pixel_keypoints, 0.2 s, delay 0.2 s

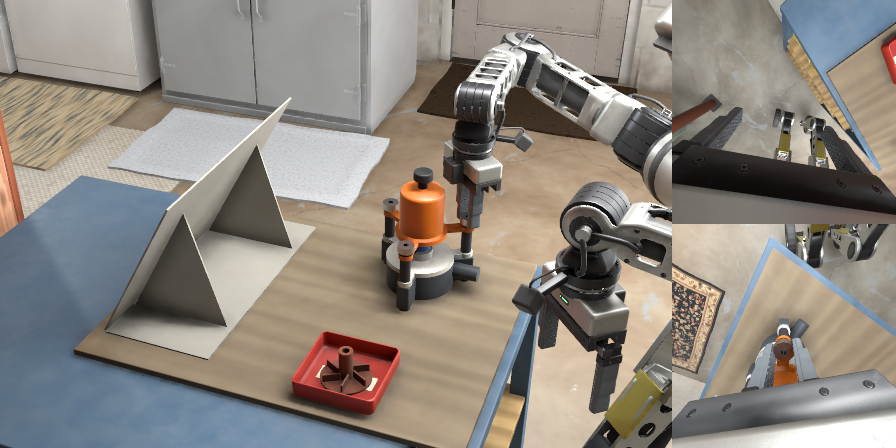R 223 -13 1588, 1 85 52, 38 48 -79, 25. L 278 170 1109, 1 85 52, -31 -50 81, 110. Base. Camera 963, -1 -85 -52

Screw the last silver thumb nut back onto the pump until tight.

R635392500632483494628491506 L746590500 B500500500
